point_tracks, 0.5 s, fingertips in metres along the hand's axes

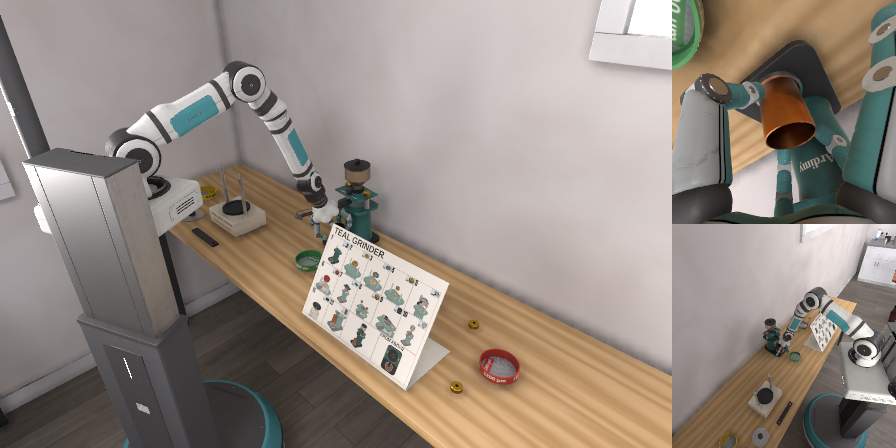R -2 23 1735, 36 66 67, 73 -64 24, 73, tips 0 -44 146, 106 -34 135, 26 36 146, -26 37 146, -106 -35 135. Base. Camera 983, -4 -86 -51
0: (322.5, 207.4, 1.655)
1: (325.4, 237.4, 1.723)
2: (343.6, 221.2, 1.746)
3 thumb: (0.000, -0.044, 0.146)
4 index: (0.106, -0.034, 0.135)
5 middle: (0.026, 0.036, 0.146)
6 ring: (-0.026, 0.037, 0.146)
7 little: (-0.106, -0.035, 0.135)
base: (0.000, 0.000, 0.000)

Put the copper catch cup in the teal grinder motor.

0: (309.1, 210.1, 1.625)
1: (317.4, 238.1, 1.701)
2: (334.2, 219.2, 1.714)
3 thumb: (0.000, -0.045, 0.146)
4 index: (0.112, -0.037, 0.129)
6 ring: (-0.027, 0.037, 0.146)
7 little: (-0.113, -0.036, 0.129)
